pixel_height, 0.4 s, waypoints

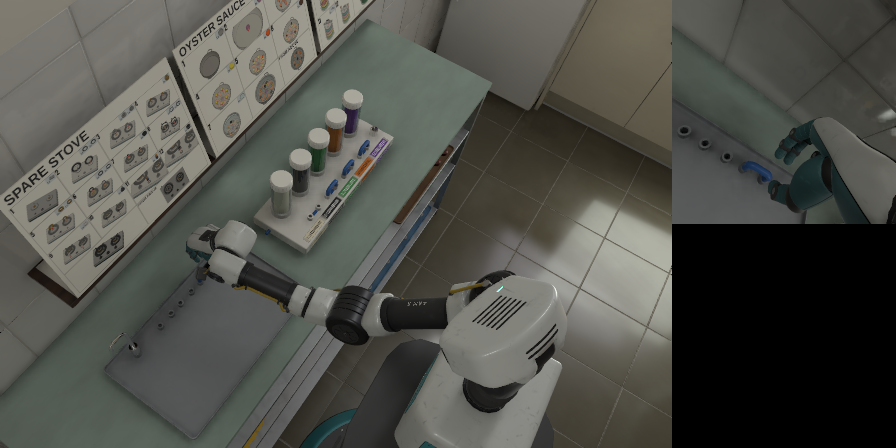R -222 1394 706, 1 100 0, -83 1 56, 27, tips 15 25 124, 24 68 126, 7 68 125, -10 40 66, -21 39 60. Base. Camera 1485, 6 86 51, 100 -8 0

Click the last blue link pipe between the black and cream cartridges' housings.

R201262083500500501500t500499500i500501500m500500500r500499499l500500500 B500500500
